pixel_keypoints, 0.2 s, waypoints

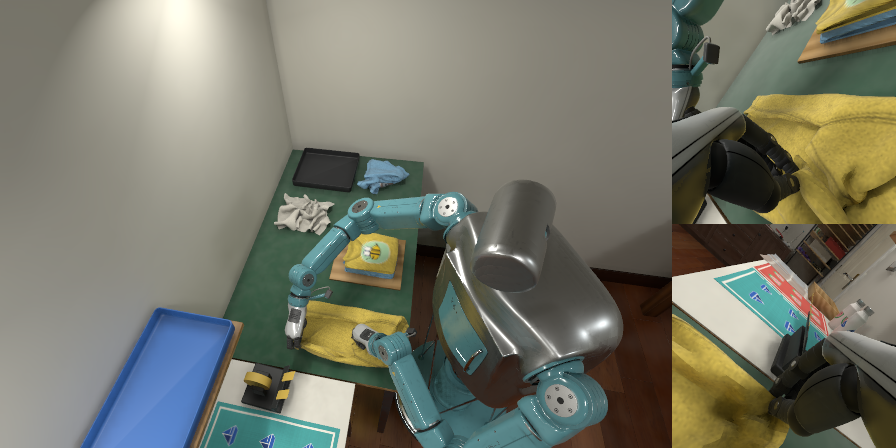R -120 377 1180, -1 76 65, -30 62 -72, 0, tips 16 46 122, 22 55 125, 5 53 124. L 92 375 1147, 5 62 78, 73 51 -45, 0, tips 15 -45 122, 21 -57 125, 5 -48 121. Base. Camera 1195, -5 -62 -78

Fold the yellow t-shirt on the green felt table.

R460639503463669502460676502t504526486i497478489m500491495 L530651504532677504527671504t504473485i499524489m500501499 B500500500
